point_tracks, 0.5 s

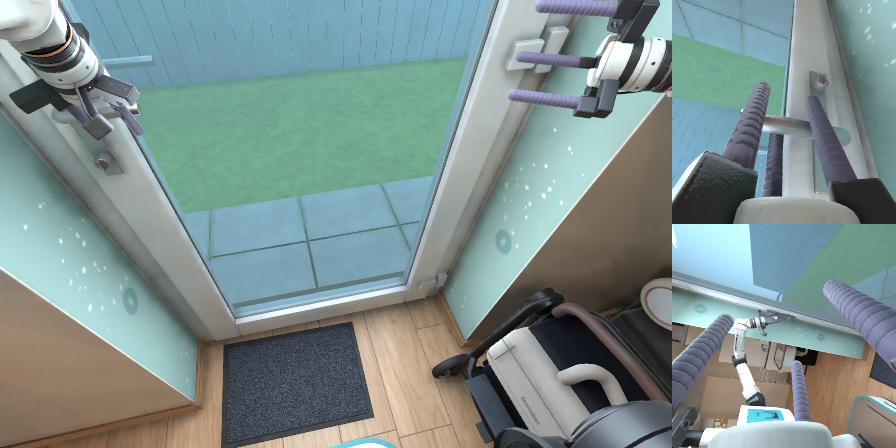R 292 -259 509, -92 -26 31, 39 -37 85, 116. L -364 -169 556, -14 27 95, -75 61 -28, 50. Camera 1394, 0 -64 -77
0: (618.7, 62.1, 0.472)
1: (531.3, 50.1, 0.451)
2: (522.2, 56.0, 0.566)
10: (73.6, 71.2, 0.442)
11: (97.4, 132.6, 0.546)
12: (136.1, 111.0, 0.566)

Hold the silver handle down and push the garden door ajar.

0: (618.6, 62.0, 0.472)
1: (531.1, 50.2, 0.451)
2: (522.1, 55.9, 0.566)
10: (73.9, 71.9, 0.443)
11: (105.9, 128.5, 0.551)
12: (128.4, 115.9, 0.563)
